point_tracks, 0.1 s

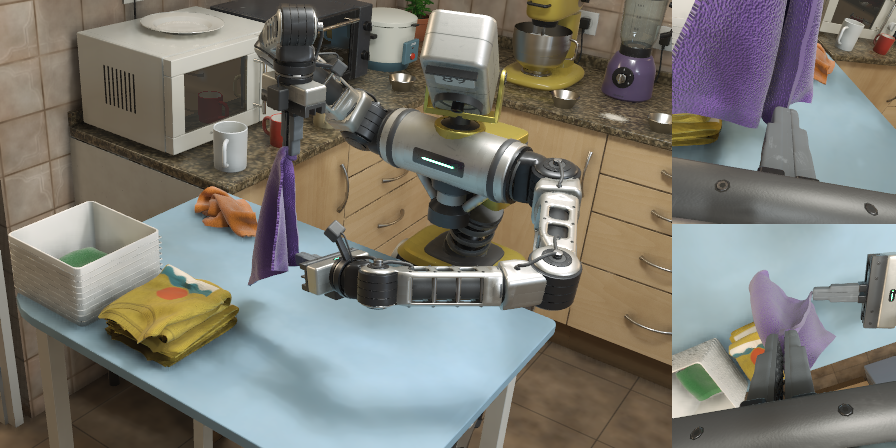R -77 -132 1474, -6 89 46, 69 37 -62, 4. L -57 62 1513, -59 -17 79, 80 -23 55, 0. Base. Camera 906, 6 -89 -46
0: (292.9, 78.4, 1.419)
1: (285.7, 143.7, 1.482)
2: (294.9, 148.0, 1.467)
10: (343.0, 273.0, 1.418)
11: (307.1, 256.9, 1.518)
12: (297.7, 259.8, 1.507)
base: (0.000, 0.000, 0.000)

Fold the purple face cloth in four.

0: (292.9, 78.2, 1.419)
1: (286.4, 143.8, 1.480)
2: (294.2, 147.4, 1.468)
10: (342.9, 273.0, 1.418)
11: (307.0, 256.9, 1.518)
12: (297.6, 259.8, 1.507)
